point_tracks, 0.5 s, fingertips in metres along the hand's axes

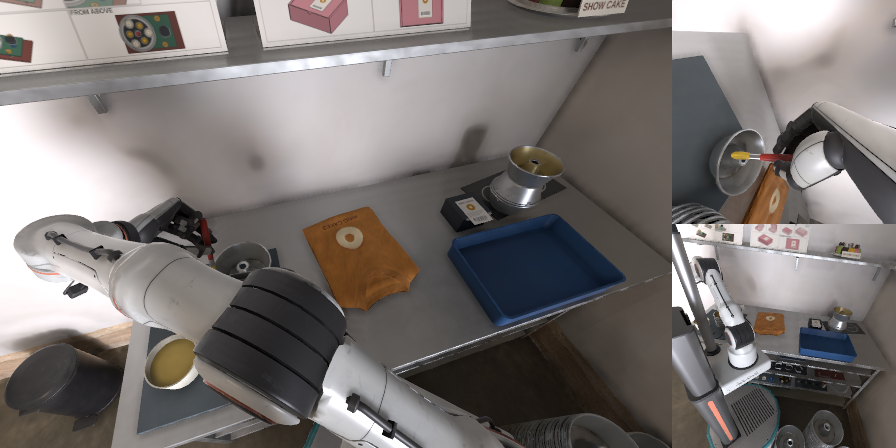R -330 54 695, 59 36 72, -39 -66 64, 7, tips 20 51 175, 34 79 177, 9 79 179, -14 61 79, -31 59 72. Base. Head 26 50. Camera 1645, 0 -64 -77
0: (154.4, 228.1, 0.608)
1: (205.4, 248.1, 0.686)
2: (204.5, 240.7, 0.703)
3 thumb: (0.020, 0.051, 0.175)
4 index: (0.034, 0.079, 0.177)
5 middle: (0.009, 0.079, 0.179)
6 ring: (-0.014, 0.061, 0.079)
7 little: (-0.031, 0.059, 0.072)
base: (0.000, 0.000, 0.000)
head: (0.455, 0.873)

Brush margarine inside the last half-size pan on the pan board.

0: (175.5, 211.0, 0.658)
1: (223.9, 227.7, 0.731)
2: (224.1, 221.5, 0.742)
3 thumb: (0.025, 0.075, 0.166)
4 index: (0.030, 0.063, 0.170)
5 middle: (0.008, 0.071, 0.175)
6 ring: (-0.015, 0.061, 0.079)
7 little: (-0.030, 0.059, 0.073)
